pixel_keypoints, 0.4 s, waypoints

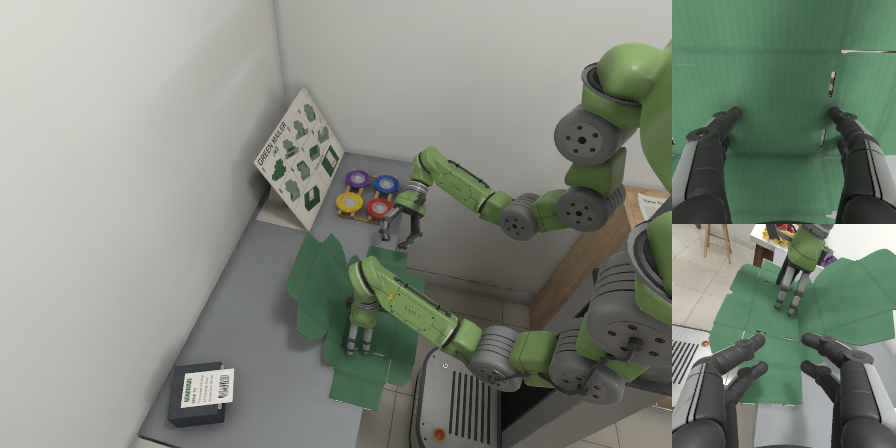R 171 48 1149, -41 91 -7, -90 -41 -15, 40, tips 18 -28 146, 18 28 147, -18 28 147, -18 -28 147. L 74 279 1064, 1 65 76, -27 74 -62, 98, tips 21 57 151, 18 -56 151, -18 -74 147, -18 74 146. Base. Camera 1016, -1 -64 -77

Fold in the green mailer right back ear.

R600498542586555540580544516t500500500i500499500m500499500r500500500 L525628501516698492528624509t497516496i500483495m500500500r500499501 B500500500
